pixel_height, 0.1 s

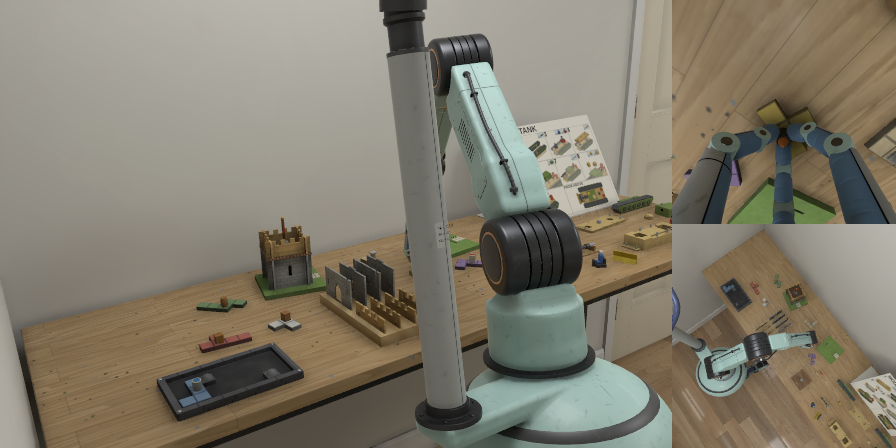R 186 581 1419, 1 100 1, -65 0 76, 11, tips 0 -15 147, 12 6 147, -11 6 147. Base. Camera 607, -2 31 95, 100 5 0

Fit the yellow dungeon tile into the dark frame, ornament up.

R424263026500500500489t500504499i489497494m511496494 B500500500
